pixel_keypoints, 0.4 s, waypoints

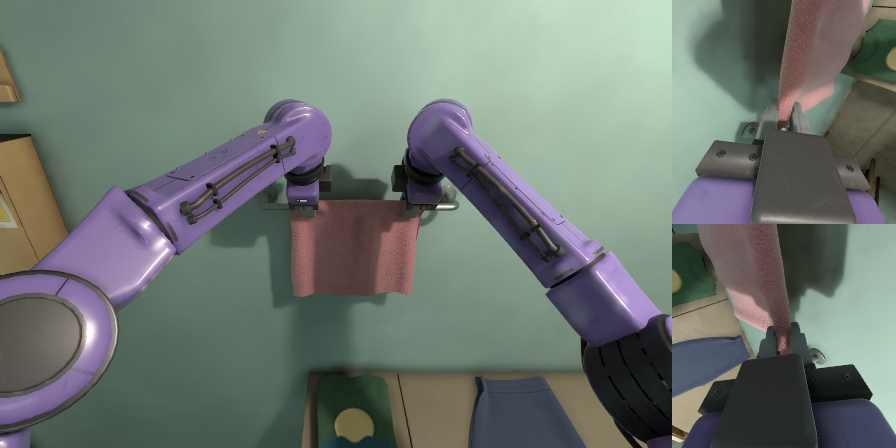R 140 -35 626, 0 42 91, 0 -91 42, 20. L -53 -35 626, 0 42 91, 0 91 -42, 20. Base. Head 0 25. Camera 1587, 0 -91 -42

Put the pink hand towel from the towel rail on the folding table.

R588414482573480487571456484 L466414481471480486472457483 B500500500
